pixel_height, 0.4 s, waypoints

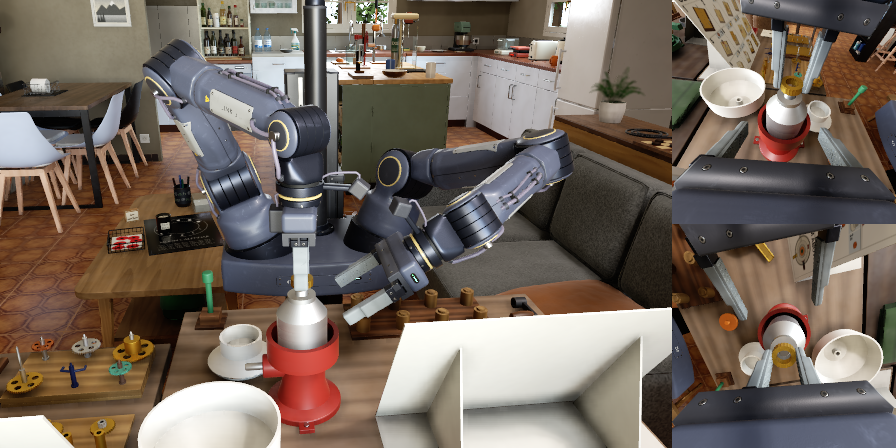R -51 379 762, 0 100 0, 1 0 -100, 33. L 20 415 764, -83 55 -7, -11 -5 99, 100. Base. Camera 614, 0 36 93, 100 0 0

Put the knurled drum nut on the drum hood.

R301275236500500500468 L338305185495518518500 B501500500
